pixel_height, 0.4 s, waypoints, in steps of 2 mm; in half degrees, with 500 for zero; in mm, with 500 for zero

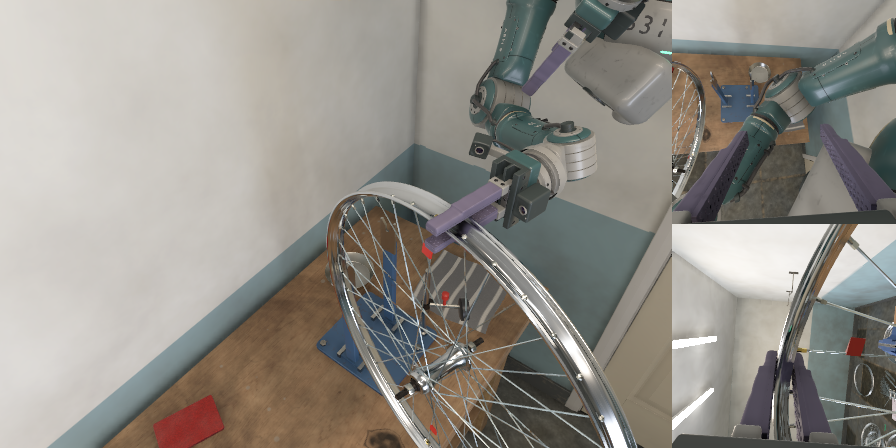R 84 377 378, -82 0 -58, 0 100 -1, 15. L 271 321 641, -20 86 47, 63 -25 74, 80. Camera 2002, -5 68 73, 100 7 0

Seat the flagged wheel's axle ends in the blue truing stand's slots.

R480239798500507499485 L546065841500500500500
